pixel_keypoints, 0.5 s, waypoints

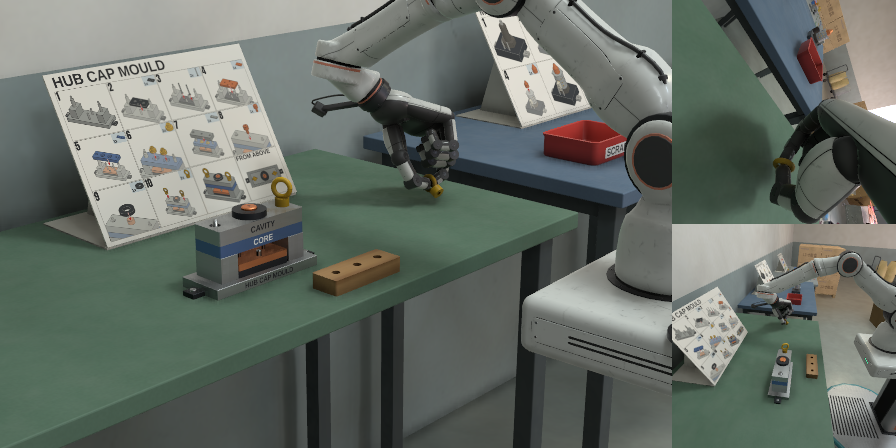R 176 -64 2025, 32 95 -2, 76 -24 60, 0, tips 25 54 155, 27 76 157, 9 62 95, -14 58 84, -31 57 76. Base. Camera 608, -1 -95 -32

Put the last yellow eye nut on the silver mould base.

R591348483591446501599442501t501504498i500497498m500500500r500502499l501500500 B500500500
